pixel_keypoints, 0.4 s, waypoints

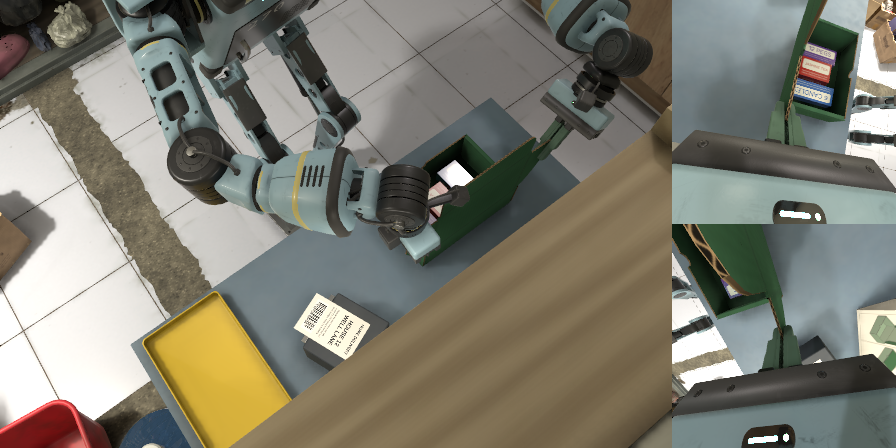R 127 32 1028, 17 34 93, 52 77 -37, 2. L 376 -132 1108, -44 70 56, -65 -68 34, 2. Base. Camera 1914, -6 -41 -91

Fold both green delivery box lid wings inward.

R564467512570504507571518508 L717289516687381505696385509 B500500500
